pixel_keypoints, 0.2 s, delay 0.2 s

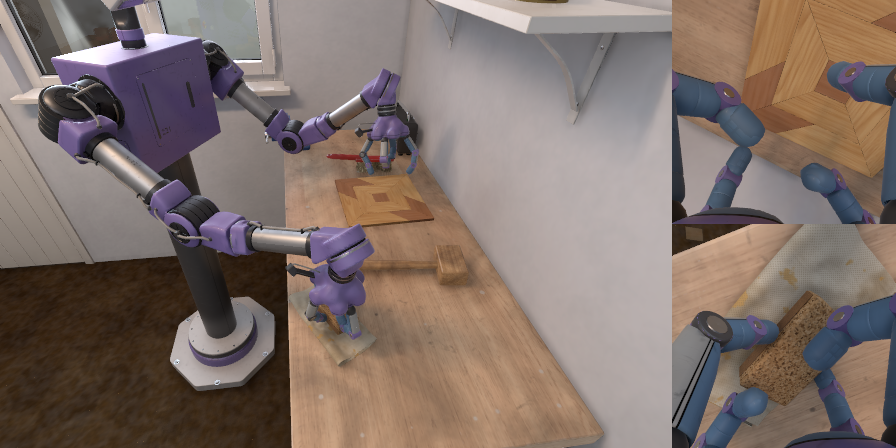R -14 223 877, -14 66 74, 83 -32 45, 56, tips 0 -20 178, 34 0 132, 1 55 185, -34 0 132. L 184 -186 1192, 11 91 39, -94 -3 33, 110, tips 0 65 179, 34 0 132, 0 -65 179, -35 0 133. Camera 754, 1 -78 -63

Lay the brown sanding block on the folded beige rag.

R500593500477644494510618507t500490498i500500500m500516501r500500500 L551365500535418499569417501t500500500i500500500m500500500r500500500
